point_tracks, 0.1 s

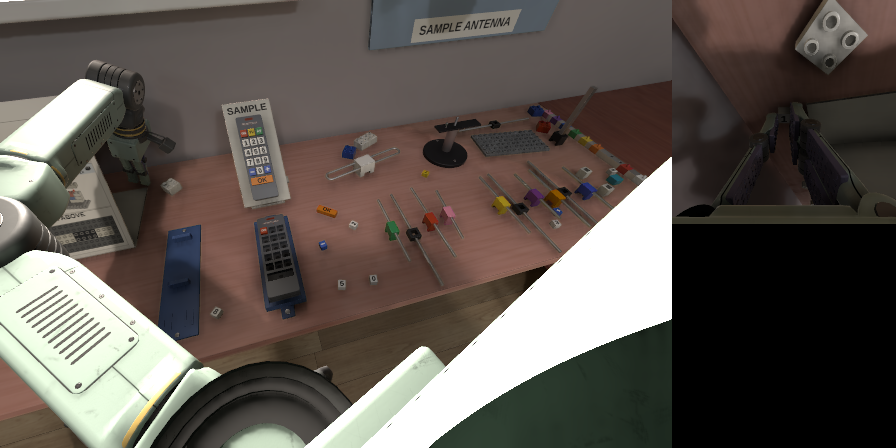R -485 -123 704, -36 51 78, 1 84 -55, 13. Base. Camera 495, 0 -63 -78
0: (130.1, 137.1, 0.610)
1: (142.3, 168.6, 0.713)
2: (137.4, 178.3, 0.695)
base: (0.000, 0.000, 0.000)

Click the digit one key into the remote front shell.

0: (129.4, 134.7, 0.605)
1: (141.4, 167.5, 0.706)
2: (137.3, 175.6, 0.691)
